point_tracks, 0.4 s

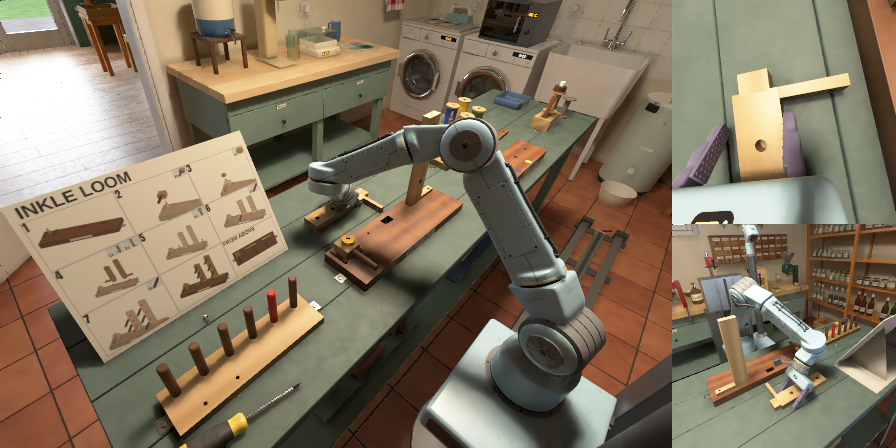R 61 -63 980, 44 25 86, 72 47 -51, 65. Camera 601, 5 -76 -65
0: (338.0, 187.4, 0.876)
1: (345.3, 195.0, 1.001)
2: (367.3, 207.9, 0.958)

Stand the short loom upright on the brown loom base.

0: (337.9, 187.4, 0.876)
1: (350.1, 197.9, 0.991)
2: (362.0, 204.8, 0.968)
